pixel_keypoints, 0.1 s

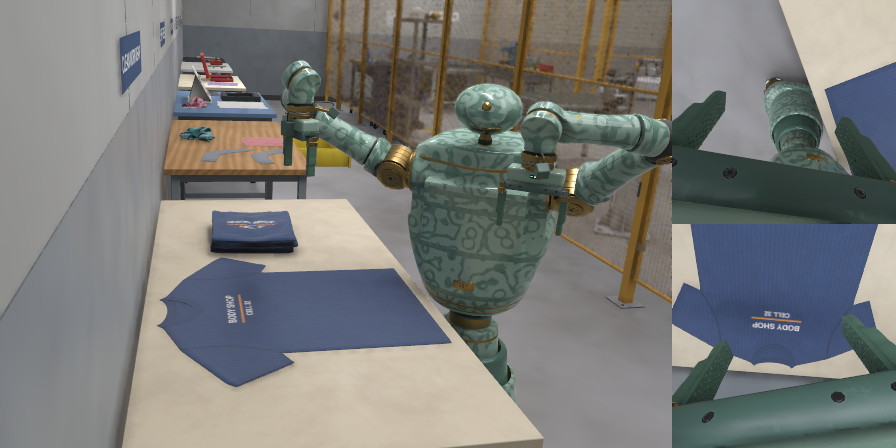R -92 -143 1610, -5 95 31, 51 29 -81, 110. L 404 1 1362, -5 95 30, -91 -17 38, 110. Base. Camera 741, 5 -95 -30

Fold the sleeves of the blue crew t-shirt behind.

R461343499448407499472425499 L696419505657494505719510504 B500500500
